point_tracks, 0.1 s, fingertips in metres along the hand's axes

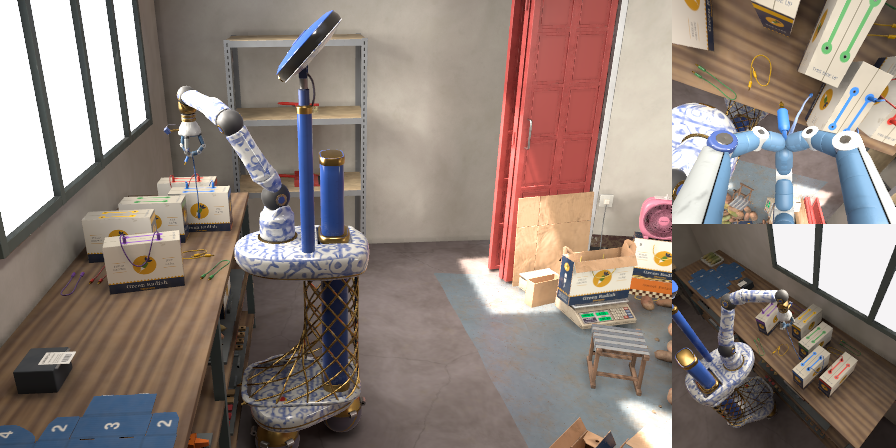R -599 -281 2495, -1 93 37, 9 -37 92, 1, tips 0 -7 133, 7 6 134, -7 4 129. Base. Camera 1039, -1 -93 -36
0: (188.4, 126.7, 2.450)
1: (190.0, 155.9, 2.485)
2: (191.6, 154.6, 2.505)
3 thumb: (0.000, -0.007, 0.133)
4 index: (0.007, 0.006, 0.134)
5 middle: (-0.007, 0.004, 0.129)
base: (0.000, 0.000, 0.000)

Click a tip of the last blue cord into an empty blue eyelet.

0: (187.2, 122.8, 2.446)
1: (188.7, 152.1, 2.481)
2: (190.2, 150.9, 2.499)
3 thumb: (0.000, 0.000, 0.128)
4 index: (-0.002, -0.001, 0.127)
5 middle: (-0.005, 0.003, 0.128)
